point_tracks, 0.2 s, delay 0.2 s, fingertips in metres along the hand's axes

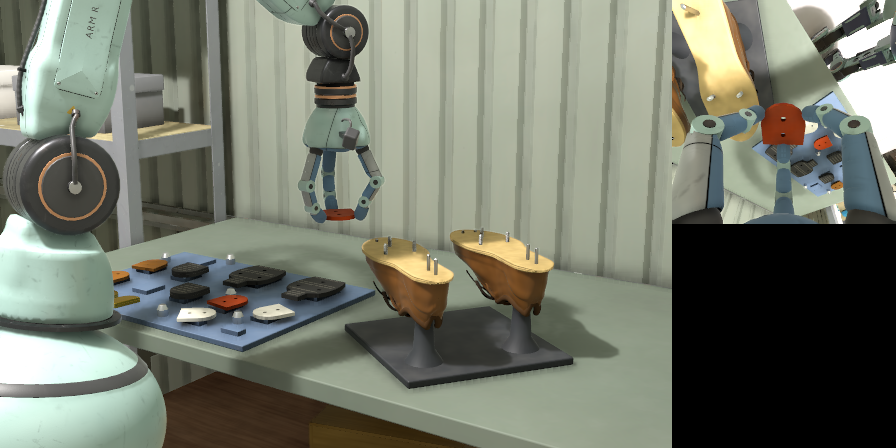R 2 -21 1420, 1 97 23, -96 -6 29, 51, tips 0 -33 146, 28 16 146, -31 18 146. Base. Camera 1295, -1 -97 -23
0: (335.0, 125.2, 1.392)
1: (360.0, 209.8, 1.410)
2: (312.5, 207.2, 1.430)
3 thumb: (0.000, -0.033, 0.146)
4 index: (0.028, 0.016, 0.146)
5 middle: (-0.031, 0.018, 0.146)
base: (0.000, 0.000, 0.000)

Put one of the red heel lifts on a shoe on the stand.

0: (391.0, 111.7, 1.329)
1: (411.9, 199.8, 1.349)
2: (371.4, 198.7, 1.362)
3 thumb: (0.000, -0.024, 0.144)
4 index: (0.017, 0.008, 0.142)
5 middle: (-0.020, 0.010, 0.142)
